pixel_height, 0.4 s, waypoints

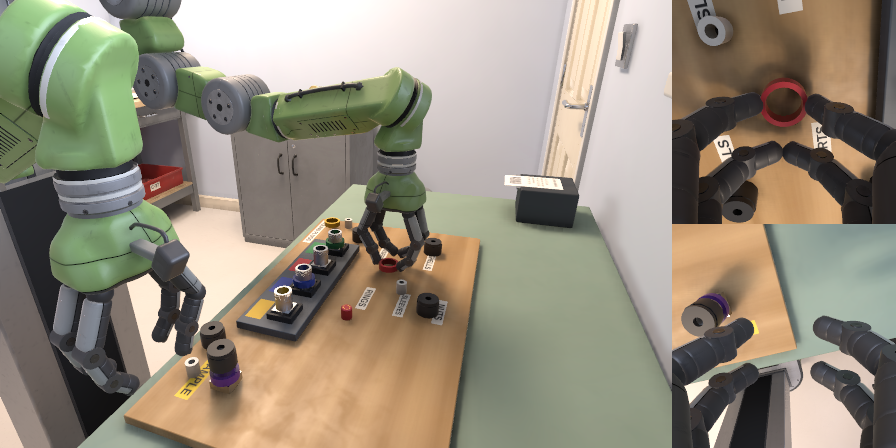R -186 266 314, 0 100 0, -56 0 -83, 40, tips 18 -28 147, 18 28 147, -18 28 147, -18 -28 146. L 89 339 630, 0 100 0, -85 0 52, 27, tips 18 21 146, 18 -22 146, -18 -8 142, -18 7 142. Base. Camera 374, -1 40 91, 100 2 0

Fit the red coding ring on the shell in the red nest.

R144351108500500500499t500500500i500500500m500500500r500500500 L323220105500480500486t500489497i500514495m500501500r500499500 B500500500
